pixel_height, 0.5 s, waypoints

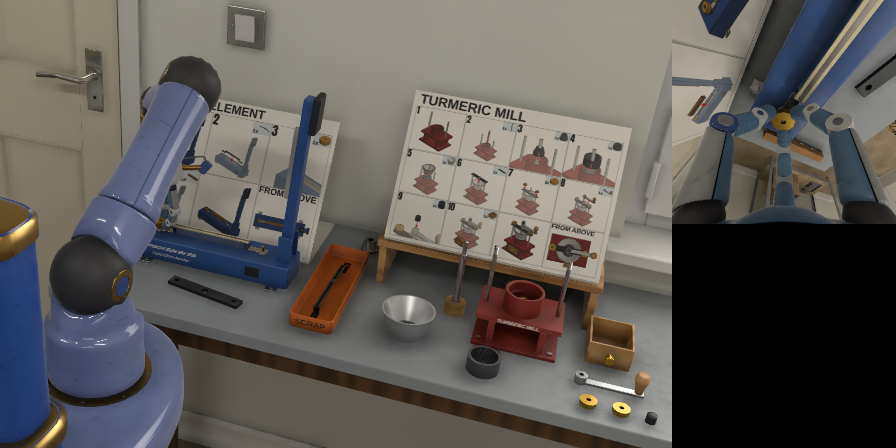R -284 873 1586, 0 100 1, -26 1 -96, 21, tips 0 -19 147, 15 8 146, -17 10 146. Base. Camera 947, 4 47 88, 100 -9 0

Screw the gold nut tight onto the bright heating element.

R160218074500621501484t500512495i485494493m515488492 B500500500
